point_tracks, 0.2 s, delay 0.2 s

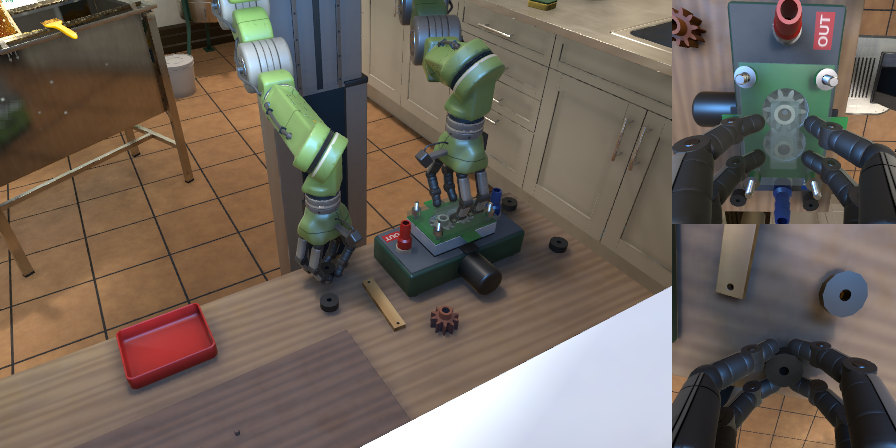R -17 85 978, 3 79 62, -75 43 -51, 7, tips 19 -11 145, 18 11 145, -18 12 145, -18 -10 145. L 214 -34 950, 3 79 62, -46 -54 71, 34, tips 18 25 146, 18 -25 146, -18 -25 146, -18 25 146. Base. Camera 1548, -3 -79 -61
0: (323.0, 217.4, 0.904)
1: (331.2, 265.0, 0.985)
2: (320.4, 271.8, 0.971)
3: (0.019, -0.011, 0.145)
4: (0.018, 0.011, 0.145)
5: (-0.018, 0.012, 0.145)
6: (-0.018, -0.010, 0.145)
10: (460.8, 146.3, 0.876)
11: (443.9, 196.7, 0.969)
12: (462.3, 212.1, 0.930)
13: (0.018, 0.025, 0.146)
14: (0.018, -0.025, 0.146)
15: (-0.018, -0.025, 0.146)
16: (-0.018, 0.025, 0.146)
base: (0.000, 0.000, 0.000)

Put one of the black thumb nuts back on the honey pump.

0: (331.1, 187.4, 0.874)
1: (337.5, 240.1, 0.953)
2: (329.4, 245.1, 0.942)
3: (0.018, -0.005, 0.142)
4: (0.018, 0.002, 0.141)
5: (-0.018, 0.002, 0.141)
6: (-0.018, -0.001, 0.141)
10: (485.1, 124.6, 0.855)
11: (465.2, 179.7, 0.944)
12: (485.4, 192.2, 0.911)
13: (0.018, 0.022, 0.146)
14: (0.018, -0.020, 0.145)
15: (-0.018, -0.020, 0.145)
16: (-0.018, 0.019, 0.145)
